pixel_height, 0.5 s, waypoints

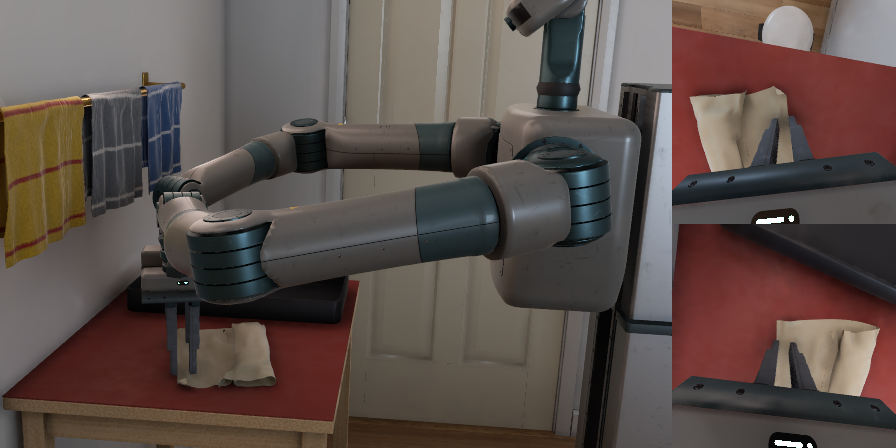R -269 525 1304, 0 100 0, 99 0 13, 19. L -237 526 1172, 0 100 -1, -98 0 -22, 19. Base. Camera 539, 1 23 97, 100 -3 0

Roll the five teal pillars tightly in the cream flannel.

R179336010499500501500 L182366011501500500500 B500500500
